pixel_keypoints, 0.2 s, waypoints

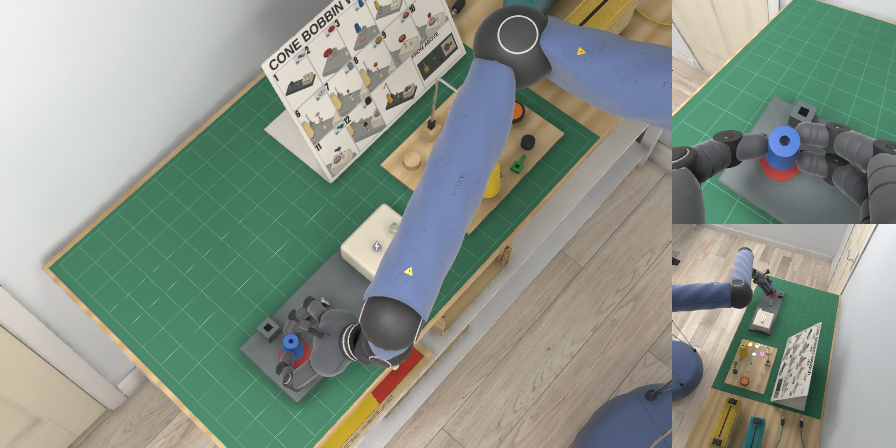R -81 210 1500, -61 13 79, 31 -87 38, 24, tips 0 -25 158, 15 19 160, -15 23 160. Base. Camera 2366, -6 -43 -90

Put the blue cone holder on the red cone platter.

R494677501451690503456667499t500507497i500496498m500492496 B500500500
